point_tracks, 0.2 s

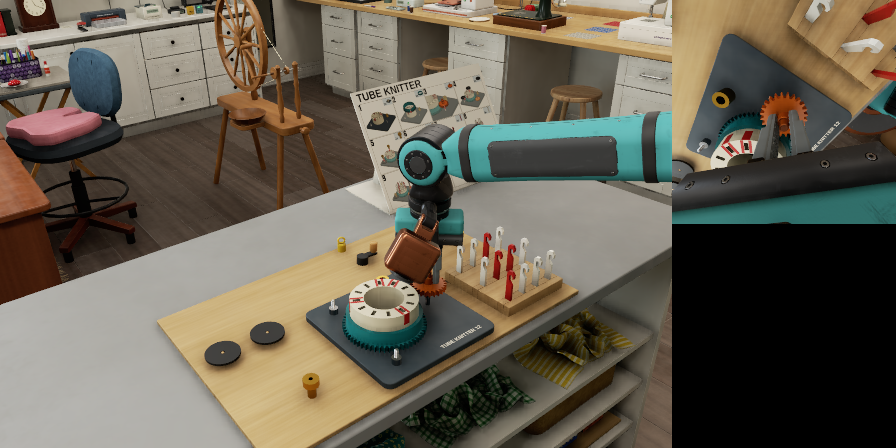R 162 89 1083, 6 89 46, 99 2 -17, 15. Camera 674, -5 -88 -46
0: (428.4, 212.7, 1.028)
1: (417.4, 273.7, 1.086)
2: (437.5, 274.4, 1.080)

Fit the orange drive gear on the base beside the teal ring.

0: (429.2, 217.3, 1.032)
1: (419.6, 277.8, 1.089)
2: (436.4, 278.5, 1.085)
